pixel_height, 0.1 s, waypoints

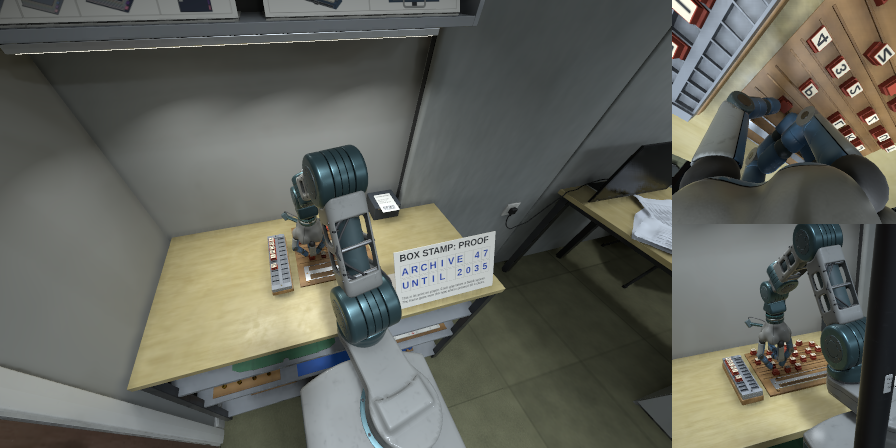R -91 700 551, 0 100 0, 96 0 27, 21, tips 0 -20 157, -23 0 97, 0 20 158, 15 0 129. Base. Camera 753, 0 71 70, 100 0 0

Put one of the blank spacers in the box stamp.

R311253037500500500499i499500502m500500500r503500497 B500500500
